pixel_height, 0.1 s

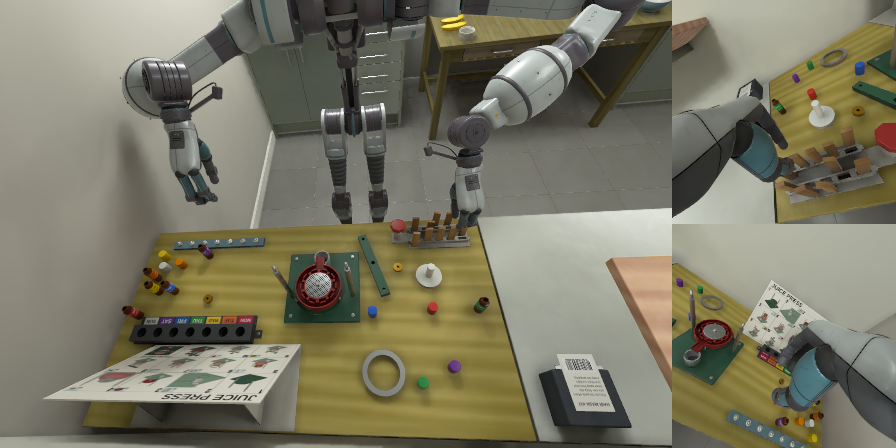R -395 552 513, 0 100 -1, -2 -1 -100, 41, tips 21 27 153, 34 89 154, 9 88 155. L 263 774 508, 0 100 -1, -14 0 99, 8, tips 21 -38 153, 23 -78 155, 9 -54 92. Base. Camera 899, -10 82 56, 99 13 0

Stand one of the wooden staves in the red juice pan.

R209186347500500500499t500500500i500500500m500500500 L456220119500501500499t500499500i500500500m500500500 B500500500
